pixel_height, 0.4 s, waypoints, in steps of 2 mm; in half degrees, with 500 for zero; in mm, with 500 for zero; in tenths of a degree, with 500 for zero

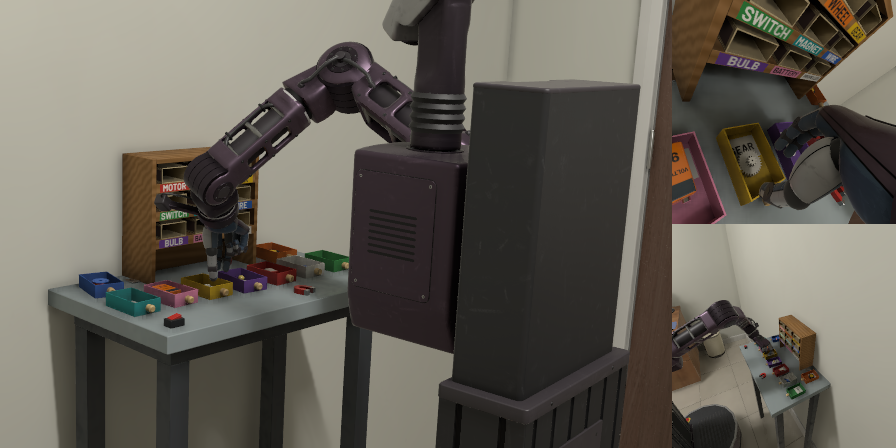R -177 402 1553, -1 100 8, 16 -8 98, 36, tips 13 15 105, 20 63 105, 5 64 106, -9 34 55, -19 34 49. Base. Camera 1297, 1 20 98, 100 -5 0

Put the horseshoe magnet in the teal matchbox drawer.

R309269445491537501501t500500500r500500500l500500500 B500500500
